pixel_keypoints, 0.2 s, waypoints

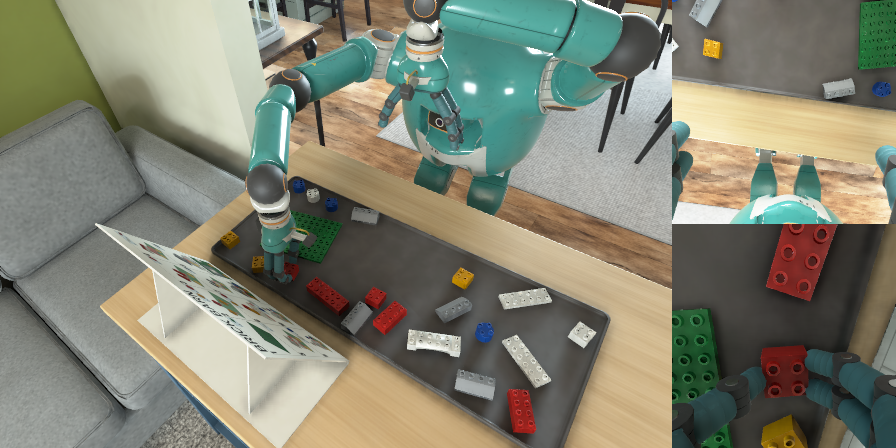R -103 93 937, 8 70 71, -39 68 -62, 25, tips 0 -20 144, 12 22 146, -12 22 146. L 156 -177 817, 8 69 72, -85 -33 41, 126, tips 0 75 145, 12 -74 147, -12 -74 147. Base. Camera 775, -8 -69 -72

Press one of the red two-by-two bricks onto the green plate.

R443488491455540487449555497t500530484i500474489m500474490 L585268500 B500500500
